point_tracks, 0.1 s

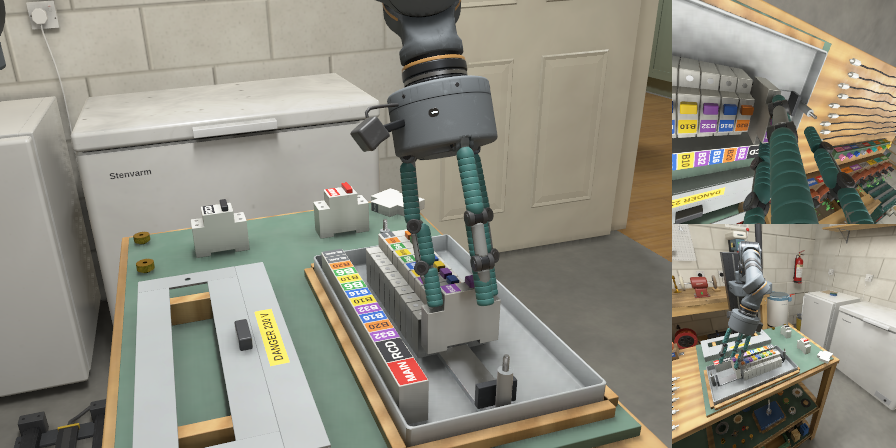R 130 63 627, 15 99 -1, 94 -15 -30, 52. Base. Camera 428, -5 -92 -40
0: (448.3, 166.4, 0.629)
1: (430.9, 291.7, 0.638)
2: (505.2, 282.9, 0.616)
base: (0.000, 0.000, 0.000)

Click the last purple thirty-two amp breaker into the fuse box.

0: (448.2, 167.4, 0.629)
1: (435.9, 292.0, 0.638)
2: (500.1, 284.3, 0.619)
